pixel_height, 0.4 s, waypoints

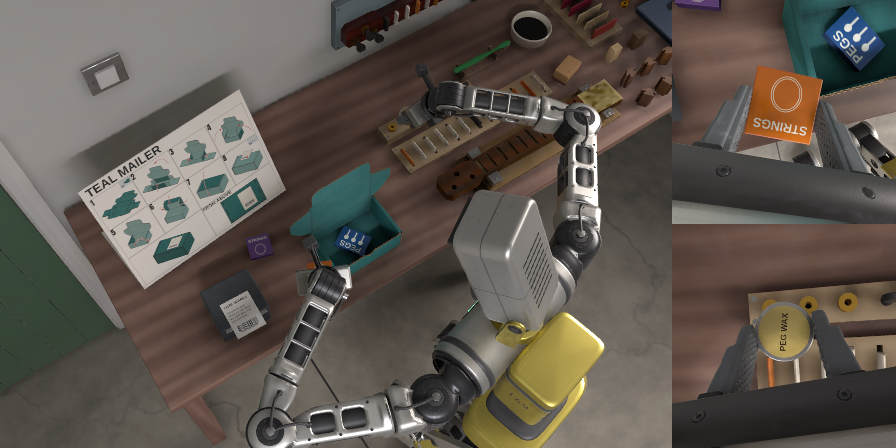R 195 1523 1057, -33 86 38, 76 0 65, 48. L -21 1514 625, -7 87 49, 99 0 14, 55. Base. Camera 1638, 1 90 44, 100 -1 0

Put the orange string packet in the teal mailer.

R408113114500500500496 L319274124500500500498 B491500467
